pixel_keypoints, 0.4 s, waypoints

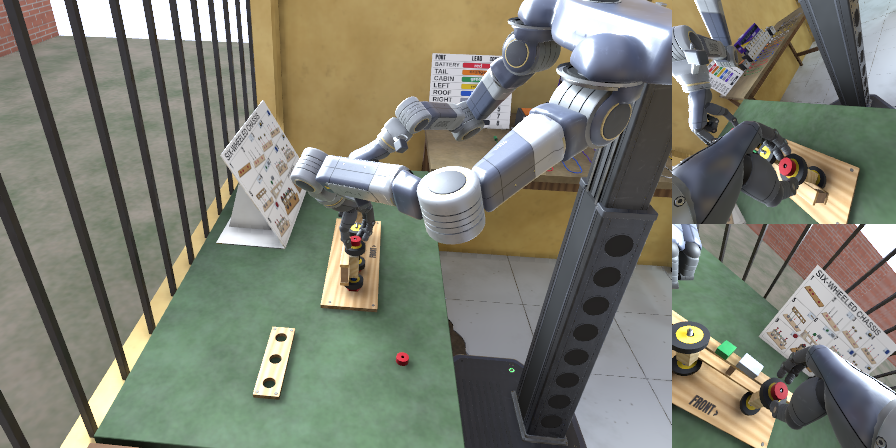R 65 -90 1311, -3 84 54, -100 -7 5, 33, tips 14 24 124, 24 72 125, 6 71 125, -10 41 57, -22 41 52. L 44 33 1119, 0 84 54, -68 40 -61, 33, tips 15 -22 124, 24 -71 125, 6 -70 125, -9 -41 57, -22 -41 52. Base. Camera 776, 1 -85 -53

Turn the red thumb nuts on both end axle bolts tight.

R527385502533443514516453486t500497500i500502500m500502500r500499507l501499506 L521451499520532492517508508t500502500i500497500m500497500r499501506l501501505 B500500500
